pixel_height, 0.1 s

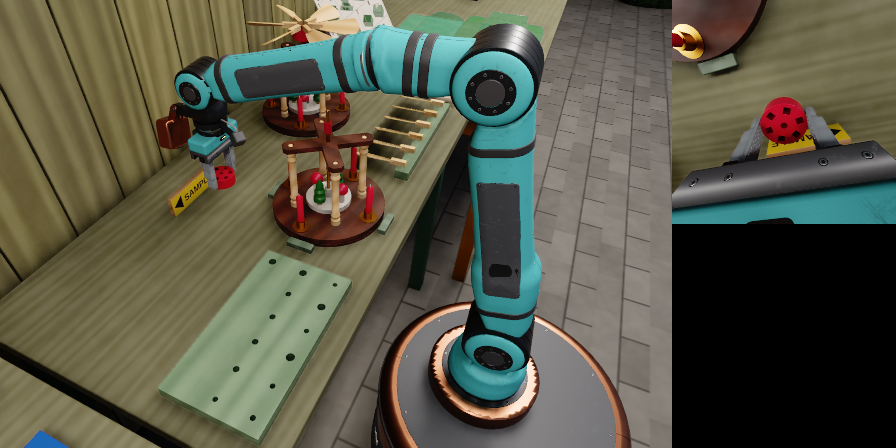R -259 663 867, 0 100 0, -46 0 -89, 56. Camera 742, 0 68 73, 100 0 0

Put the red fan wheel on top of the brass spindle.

R229154135500505500489
